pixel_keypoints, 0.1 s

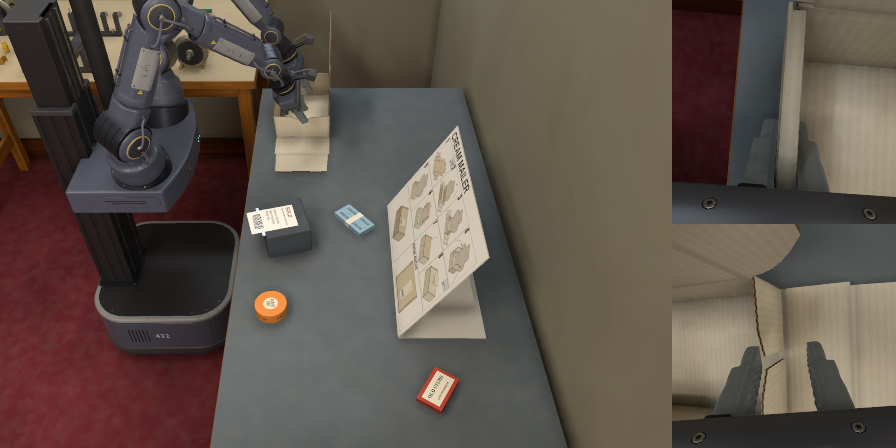R -93 -318 1713, 35 45 82, 4 87 -49, 34. L -90 -450 1971, 47 63 61, 0 70 -72, 9. Base. Camera 1873, 0 -71 -70

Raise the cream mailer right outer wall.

R449316475466335479466360483 L453253501472299502472295499 B500500500
